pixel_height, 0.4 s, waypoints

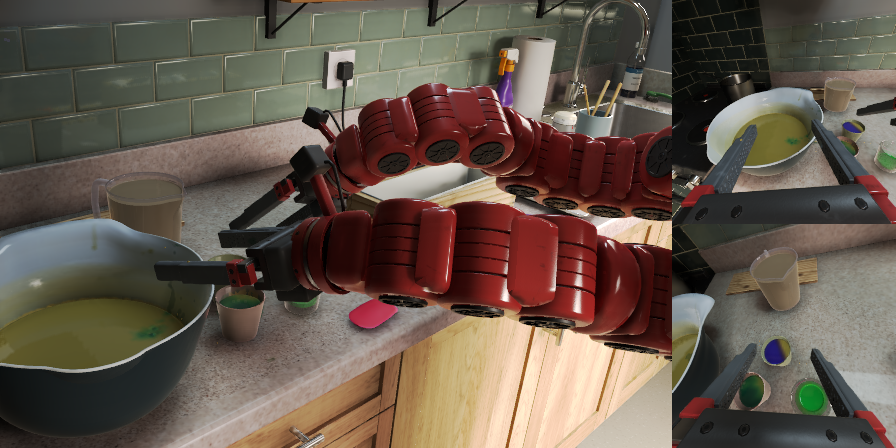R -75 394 851, -66 69 31, 65 31 70, 80. L -113 312 600, -81 31 50, 53 0 85, 80. Camera 510, 3 41 91, 100 -7 0

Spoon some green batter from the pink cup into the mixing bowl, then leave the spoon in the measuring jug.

R270291079531472482500 L200253198
